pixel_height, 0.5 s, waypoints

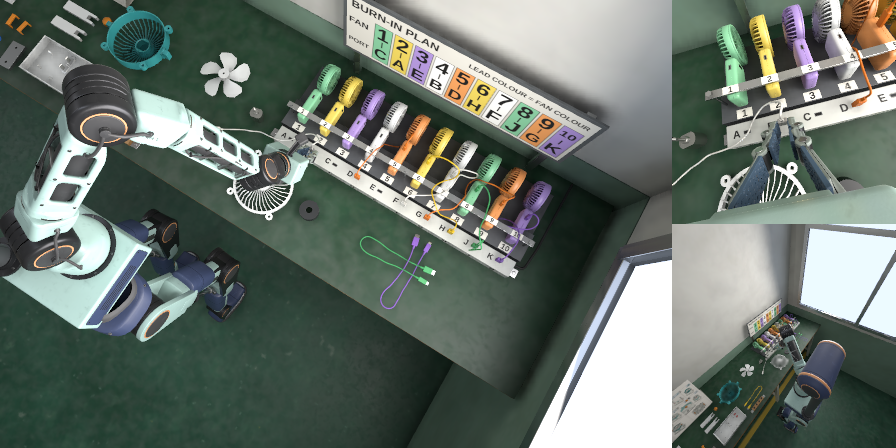R -91 1160 429, 31 83 46, 85 -2 -53, 15. Base. Camera 1232, -1 98 20, 100 1 0

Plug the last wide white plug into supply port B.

R307152063500500500486 B500500500
